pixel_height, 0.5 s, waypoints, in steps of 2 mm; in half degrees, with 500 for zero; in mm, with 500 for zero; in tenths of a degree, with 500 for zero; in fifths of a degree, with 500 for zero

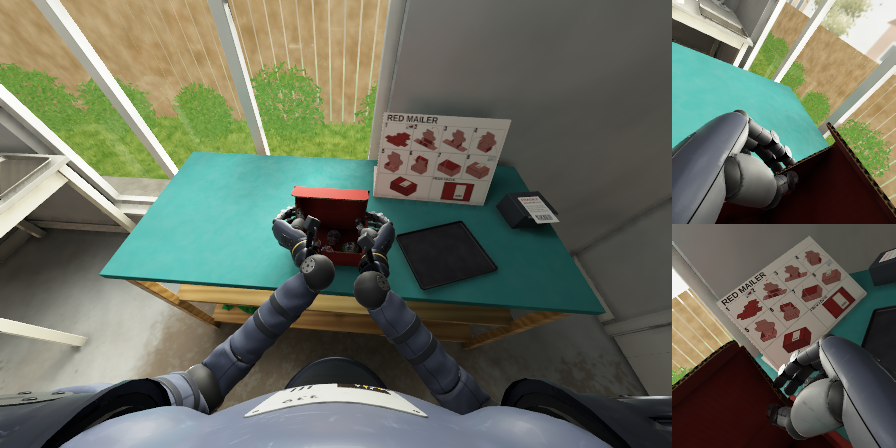R 78 482 383, -42 34 84, 88 -6 47, 17, tips 15 31 125, 21 63 125, 4 63 125, -13 63 122, -28 65 110. L -110 475 404, 16 32 93, 99 1 -17, 0, tips 15 -41 123, 21 -55 125, 4 -55 125, -12 -52 122, -27 -52 109. Base. Head 0 53. Camera 1448, 0 80 61, 100 0 0

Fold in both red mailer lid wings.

R364224477509499499499t500500500i500496499m500499500r500500500l500500500 L295216481508499500500t500492497i499505498m500501500r500501499l500499500 B500500500 E501500
